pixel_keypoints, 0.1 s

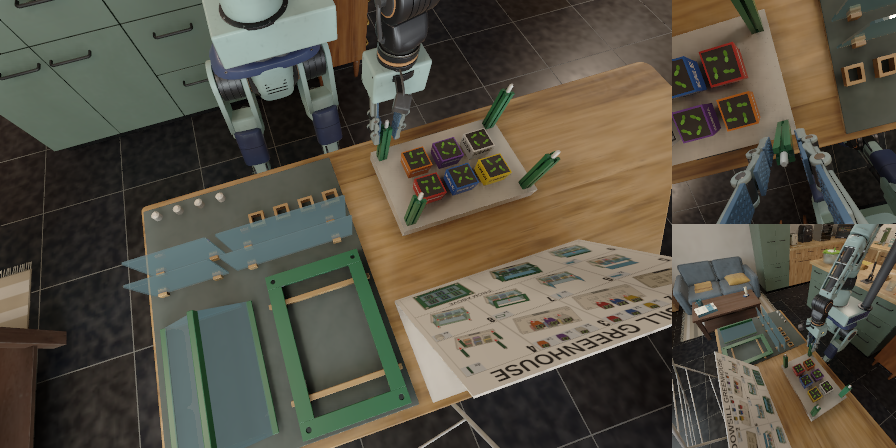R 103 -193 662, 5 38 93, -95 30 -7, 32. Base. Camera 673, -4 -37 -93

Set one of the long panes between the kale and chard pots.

R556275451561342460537354459 B500500500
